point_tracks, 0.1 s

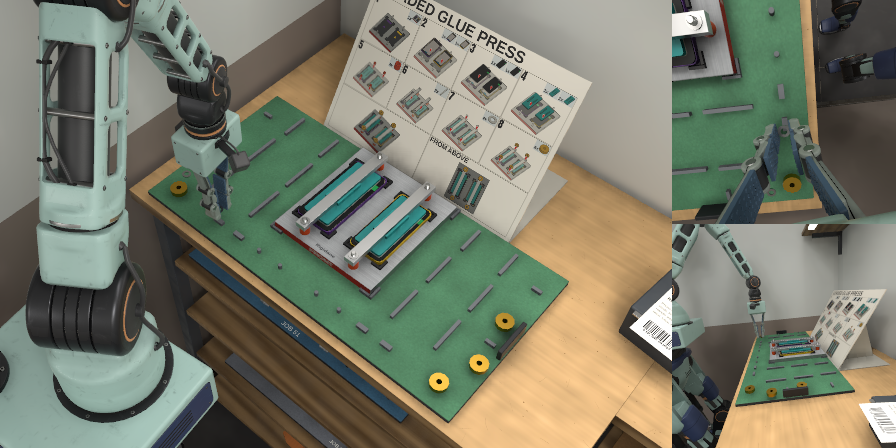R -197 -35 1400, -1 62 78, -54 66 -53, 15. Base. Camera 1137, 1 -62 -78
0: (208.9, 152.4, 1.306)
1: (223.2, 195.2, 1.409)
2: (210.1, 208.9, 1.391)
base: (0.000, 0.000, 0.000)

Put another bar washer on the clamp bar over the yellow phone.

0: (220.6, 140.1, 1.289)
1: (233.2, 185.4, 1.391)
2: (221.9, 197.2, 1.375)
